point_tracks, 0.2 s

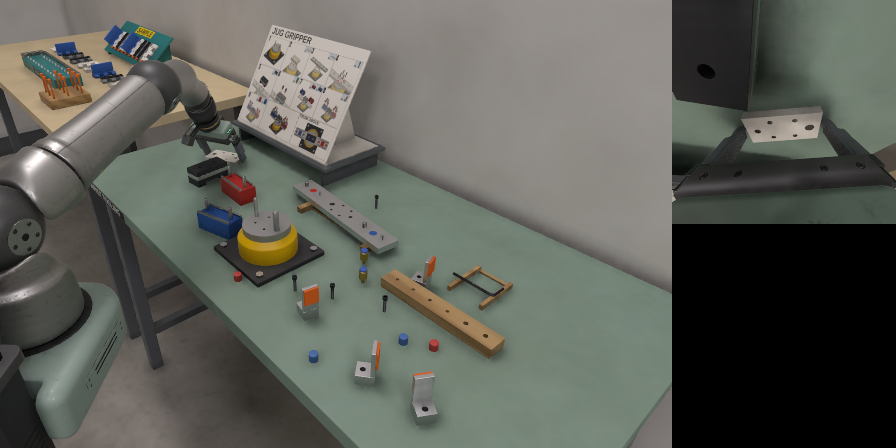R -321 -202 1477, 16 56 81, -92 -21 33, 110. Base. Camera 1433, 0 -85 -53
0: (208.5, 123.2, 1.379)
1: (243.1, 156.8, 1.455)
2: (204.8, 149.4, 1.498)
base: (0.000, 0.000, 0.000)

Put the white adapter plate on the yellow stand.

0: (208.6, 123.2, 1.379)
1: (240.0, 156.2, 1.459)
2: (207.9, 149.9, 1.495)
